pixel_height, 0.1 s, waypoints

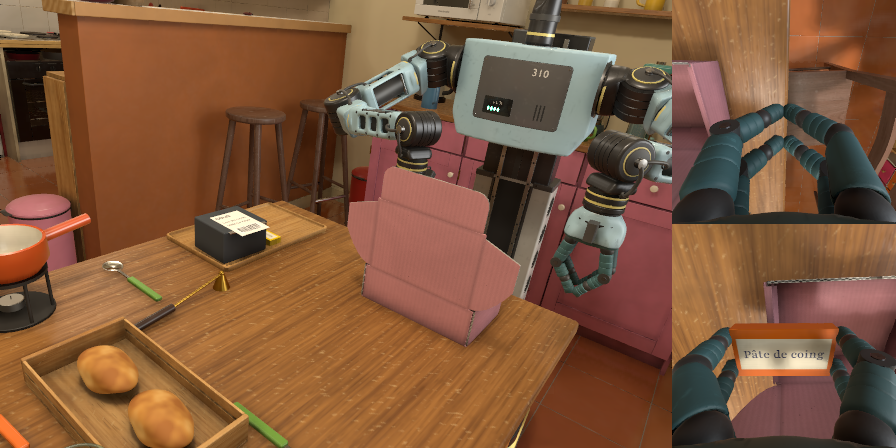R 173 401 907, 0 100 1, 76 0 -65, 95, tips 19 -55 132, 19 56 133, -19 55 132, -19 -55 132. L 443 370 704, 0 100 0, 78 0 -62, 0, tips 19 6 131, 19 -7 130, -19 -7 130, -19 6 130. Base. Camera 521, 4 39 92, 100 -10 0

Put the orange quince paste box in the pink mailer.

R431255107499502500485t500506501i500489502m500489502r500512502 L576282150500499500500t500497499i500504499m500503499r500496499 B500501500
